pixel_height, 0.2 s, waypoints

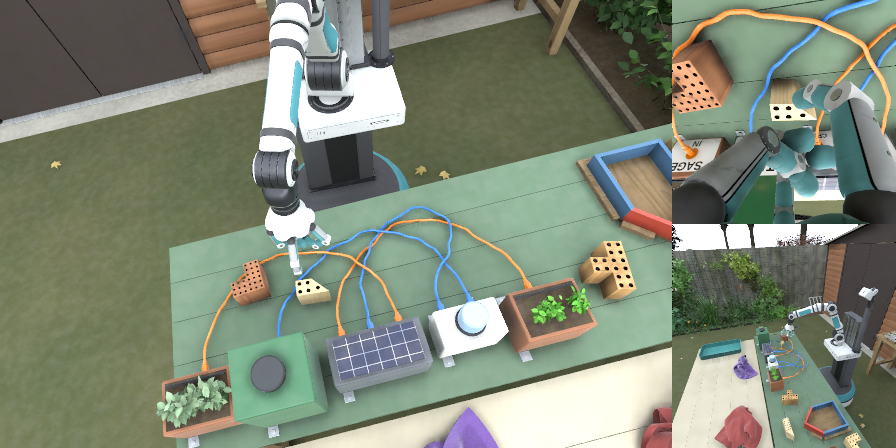R -175 876 415, 0 98 -18, 66 -14 -74, 62, tips 0 30 95, 25 -9 146, 16 22 108, -35 48 146, 16 4 113. Base. Camera 1028, -9 88 47, 100 10 0

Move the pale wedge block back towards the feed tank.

R292227175500500501499t500498505i500500500m500501500r500500500l503502494 B500500500
